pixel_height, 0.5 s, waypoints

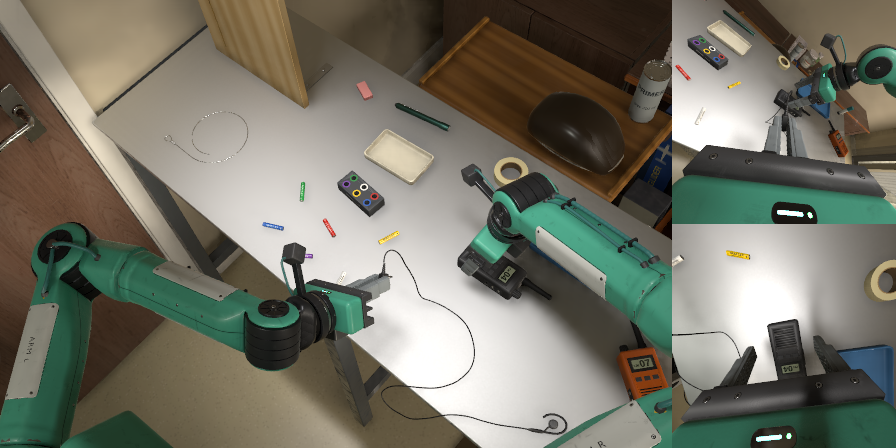R 123 1076 549, -19 97 17, 67 0 74, 85. L -54 965 444, 63 54 56, 78 -45 -44, 9. Camera 1149, -10 86 49, 99 12 0

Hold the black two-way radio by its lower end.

R484248073 L367265209477474477491
